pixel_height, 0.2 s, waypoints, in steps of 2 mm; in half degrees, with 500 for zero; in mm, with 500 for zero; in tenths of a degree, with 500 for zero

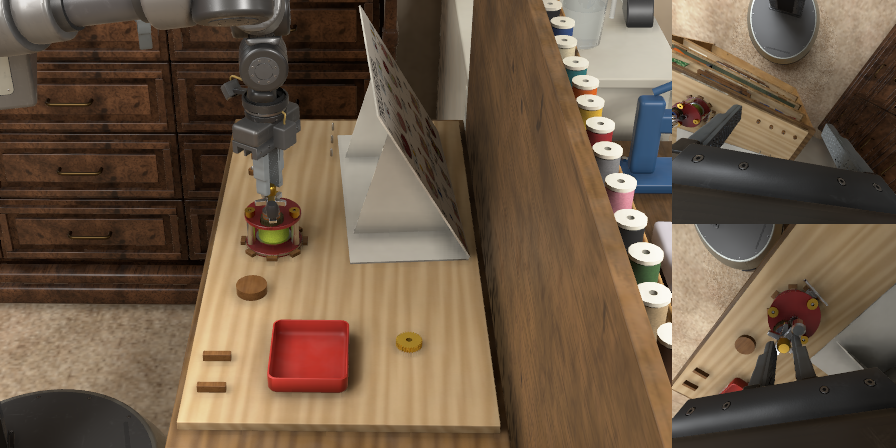R -112 907 1495, 0 100 0, 56 0 83, 22. L -335 763 1768, 0 100 0, -22 0 98, 110. Base. Camera 1912, -1 55 83, 100 1 0

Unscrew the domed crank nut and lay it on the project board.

R269180504500536500511 L142027574 B500500500
